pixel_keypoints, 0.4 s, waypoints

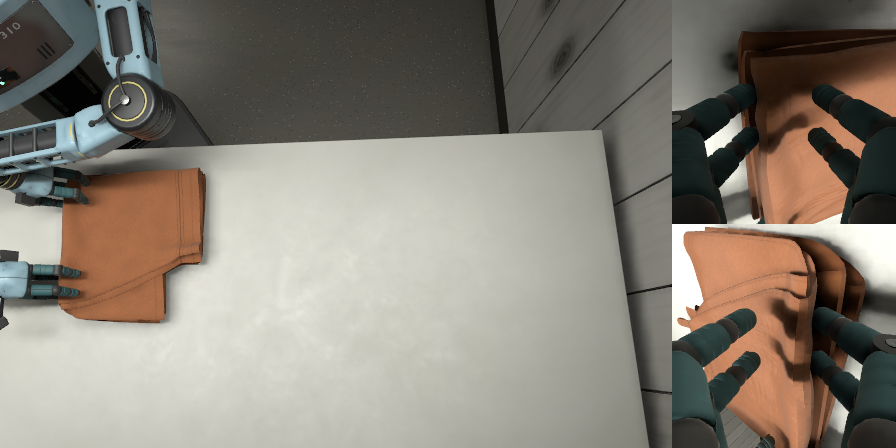R -521 116 1121, 64 15 76, -77 16 62, 37, tips 18 -27 131, 19 27 131, -19 27 131, -19 -27 131. L -527 -62 1165, 36 19 91, 93 -11 -35, 38, tips 19 27 131, 19 -27 131, -19 -27 131, -19 27 131. Base. Camera 1188, 0 -22 -98

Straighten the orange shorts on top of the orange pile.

R159573430226582465203585447t501500500i500500500m500500499r500500500 L188412445239440465207443450t500500500i500499500m500500500r500500500 B500500500
